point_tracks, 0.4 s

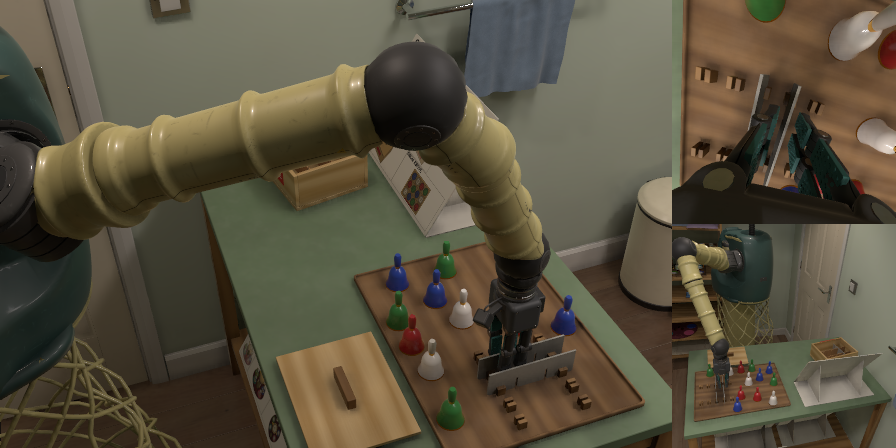R 300 223 1419, 4 78 62, -32 -58 75, 24. Base. Camera 1125, -4 -78 -62
0: (513.5, 301.1, 1.345)
1: (512.8, 359.7, 1.403)
2: (500.9, 342.0, 1.436)
base: (0.000, 0.000, 0.000)

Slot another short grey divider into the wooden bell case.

0: (513.1, 301.0, 1.344)
1: (509.2, 354.7, 1.412)
2: (503.8, 346.7, 1.427)
